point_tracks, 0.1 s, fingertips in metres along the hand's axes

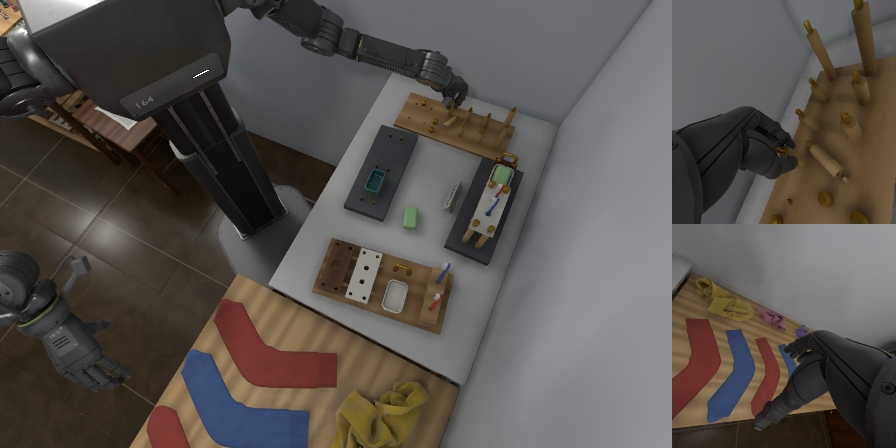R -378 214 640, 8 39 92, 54 76 -37, 81, tips 13 -10 103, 18 89 104, 3 90 105, -11 90 102, -24 88 86. L 350 -358 1129, 8 39 92, -89 44 -11, 9, tips 13 -27 104, 20 -47 106, 5 -50 105, -8 -34 48, -18 -34 43. Base. Camera 978, -8 -39 -92
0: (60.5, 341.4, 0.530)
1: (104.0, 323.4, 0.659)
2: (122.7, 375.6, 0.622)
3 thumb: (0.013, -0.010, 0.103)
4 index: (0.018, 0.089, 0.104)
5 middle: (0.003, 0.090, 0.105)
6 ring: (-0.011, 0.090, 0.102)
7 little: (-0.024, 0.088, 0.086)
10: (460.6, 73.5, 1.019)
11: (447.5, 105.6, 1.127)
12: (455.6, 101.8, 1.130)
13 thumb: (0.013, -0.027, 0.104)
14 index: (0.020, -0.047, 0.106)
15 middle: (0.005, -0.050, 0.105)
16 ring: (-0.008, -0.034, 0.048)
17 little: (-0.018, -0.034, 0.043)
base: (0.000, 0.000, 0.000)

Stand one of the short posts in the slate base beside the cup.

0: (60.5, 341.5, 0.530)
1: (104.0, 323.4, 0.659)
2: (122.7, 375.6, 0.622)
10: (459.6, 70.8, 1.002)
11: (447.5, 103.4, 1.110)
12: (453.3, 100.7, 1.112)
13 thumb: (0.014, -0.039, 0.100)
14 index: (0.019, -0.042, 0.104)
15 middle: (0.005, -0.044, 0.103)
base: (0.000, 0.000, -0.001)
